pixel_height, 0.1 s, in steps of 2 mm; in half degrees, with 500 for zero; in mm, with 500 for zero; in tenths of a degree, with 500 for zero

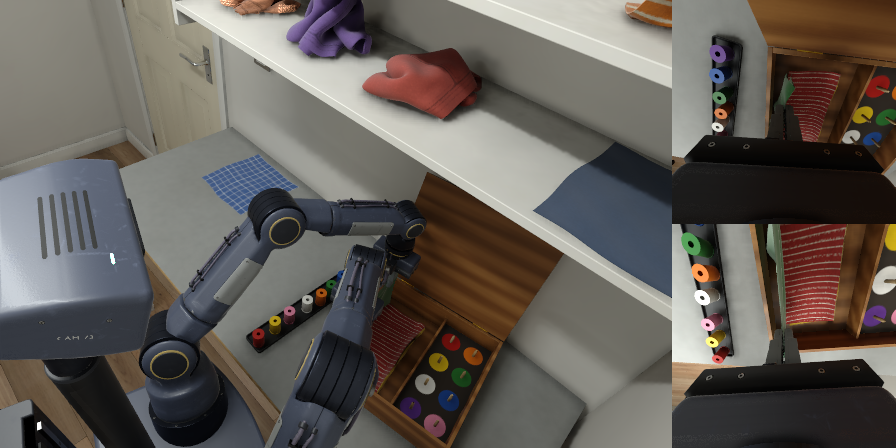R 125 881 554, 0 100 0, 81 0 -59, 2. L 225 881 690, -1 100 -1, 82 0 -58, 2. Base. Camera 1835, 7 70 71, 99 -10 0

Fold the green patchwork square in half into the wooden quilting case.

R351328469500500500501 L387284469500500500501 B500500500
